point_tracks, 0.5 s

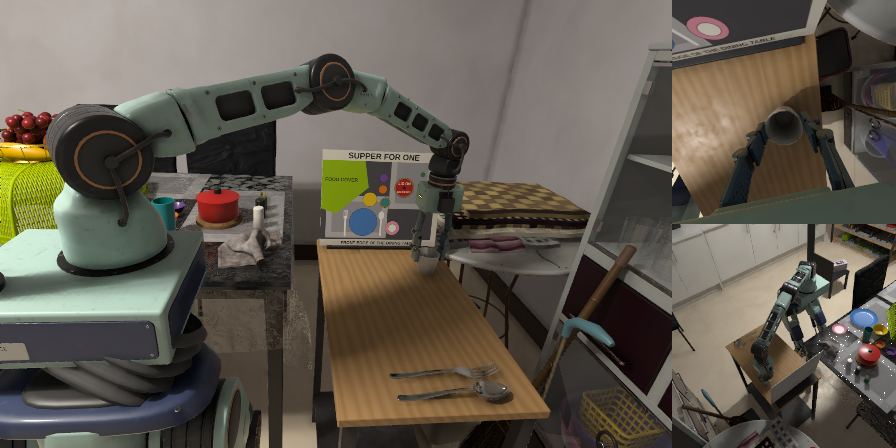R 238 72 986, -7 91 40, 98 -1 20, 57. Base. Camera 1248, 6 -91 -41
0: (435.7, 207.7, 0.938)
1: (413.5, 251.6, 0.978)
2: (441.4, 250.7, 0.994)
base: (0.000, 0.000, 0.000)

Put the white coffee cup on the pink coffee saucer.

0: (438.8, 191.3, 0.920)
1: (418.3, 236.5, 0.962)
2: (442.2, 236.0, 0.975)
